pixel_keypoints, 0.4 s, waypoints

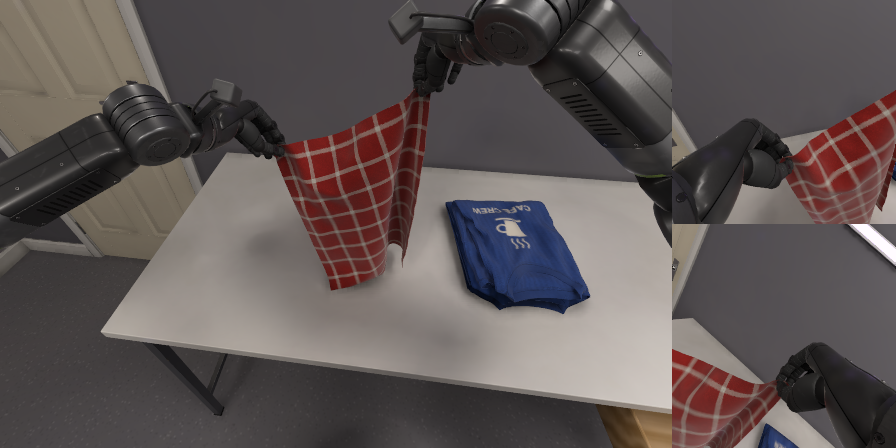R 136 -208 480, -3 38 93, -9 -92 37, 0, tips 16 48 121, 21 58 125, 4 56 124, -12 53 122, -28 55 109. L -103 -133 550, 54 40 74, -1 88 -47, 0, tips 17 -44 123, 21 -55 125, 4 -49 125, -12 -47 122, -28 -49 110. Base. Head -3 45. Camera 1486, 0 -71 -71

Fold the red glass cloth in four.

R607199575583315556581301556t501507498i500492497m500499499r500500500l500500500 L389249482427346509430333507t501487494i500510496m500506497r500500500 B500500500
